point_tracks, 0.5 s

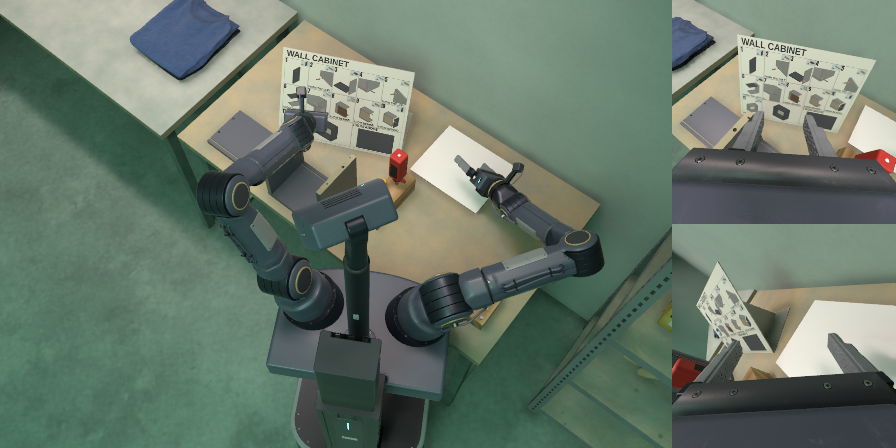R 409 -181 2063, -42 -61 67, 78 14 61, 110. L -65 -308 1892, 14 -39 91, 99 11 -10, 50. Base. Camera 1924, -4 -45 -89
0: (493.9, 185.7, 1.982)
1: (456.6, 158.5, 2.023)
2: (485.0, 167.0, 2.103)
10: (303.4, 122.3, 1.783)
11: (323.8, 112.5, 1.889)
12: (298.8, 110.0, 1.896)
base: (0.000, 0.000, 0.000)

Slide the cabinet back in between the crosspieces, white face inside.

0: (530.6, 191.3, 2.015)
1: (497.3, 158.7, 2.022)
2: (503.0, 178.9, 2.133)
10: (303.3, 122.0, 1.783)
11: (323.7, 112.3, 1.889)
12: (298.8, 109.8, 1.896)
